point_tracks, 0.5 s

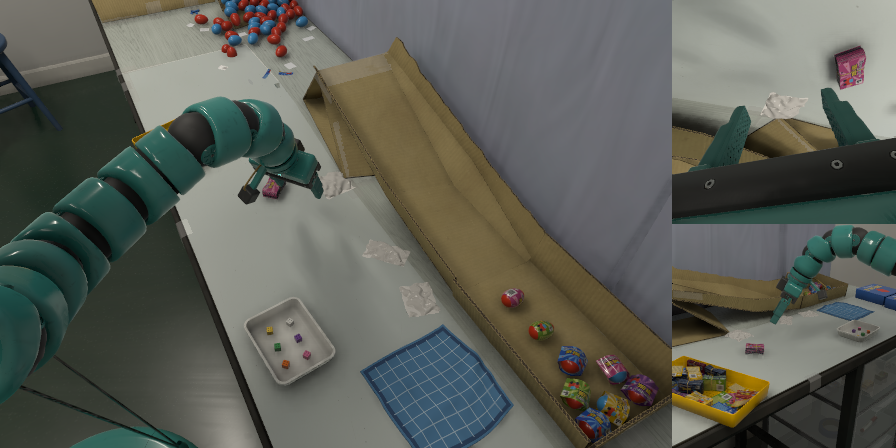R -70 -73 964, 19 32 93, -91 -31 29, 72. Camera 732, -1 -69 -72
0: (279.7, 156.8, 0.853)
1: (319.6, 191.5, 0.951)
2: (277.1, 177.7, 0.977)

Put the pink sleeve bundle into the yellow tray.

0: (244.1, 145.0, 0.886)
1: (285.1, 175.8, 0.990)
2: (242.4, 166.5, 1.009)
